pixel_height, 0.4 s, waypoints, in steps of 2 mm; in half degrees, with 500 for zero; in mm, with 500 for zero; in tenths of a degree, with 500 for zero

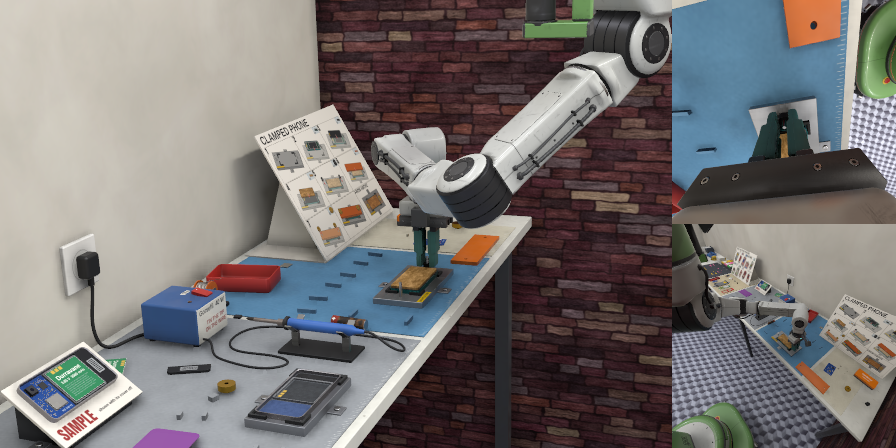R 154 592 1828, 1 100 0, 92 -1 -39, 15. Base. Camera 1448, -1 27 96, 100 4 0

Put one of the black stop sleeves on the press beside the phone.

R427260426501500501512 B500500500
